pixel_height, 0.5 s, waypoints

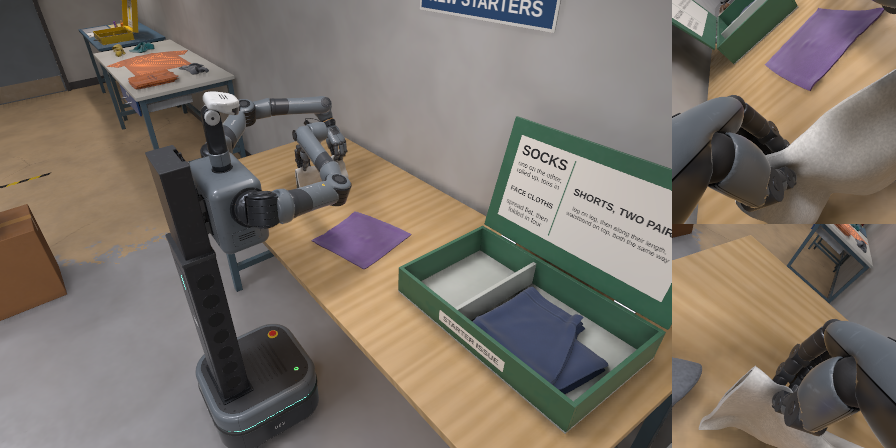R -193 923 1799, -1 100 -1, -57 0 82, 0, tips 17 44 120, 25 60 124, 6 58 124, -13 53 121. L -59 929 1899, 1 100 1, -57 0 82, 0, tips 17 -43 121, 24 -58 124, 6 -58 124, -13 -52 121. Base. Camera 1076, -3 56 83, 100 6 0

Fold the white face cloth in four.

R303168146501500501500t506530483i498476489m500488495r500500500 L335157143501500501500t506468482i498523489m500513494r500499500 B500500500
